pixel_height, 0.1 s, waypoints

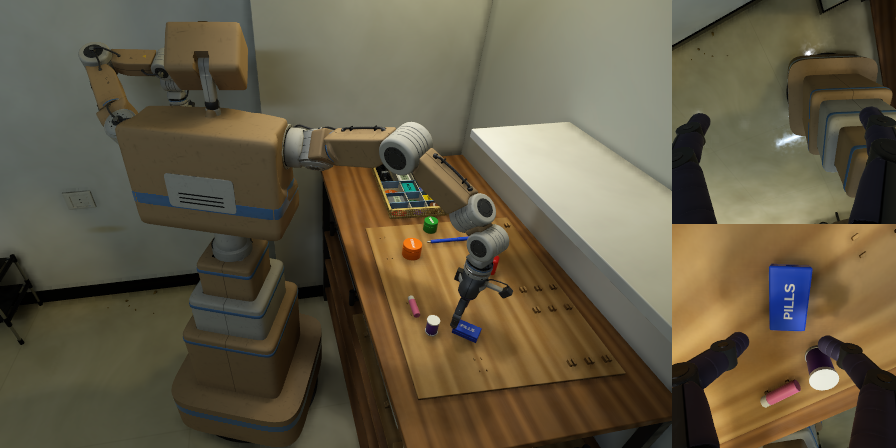R 316 818 719, -6 100 4, -52 0 -85, 60, tips 0 -39 146, 0 38 147. L -530 717 1413, 0 100 0, 98 0 -20, 126, tips 0 75 146, 0 -74 147. Base. Camera 882, 1 60 80, 100 -1 0

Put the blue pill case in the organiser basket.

R459317053499501500499t500500500i500500500 L187145165500500500500 B500500500
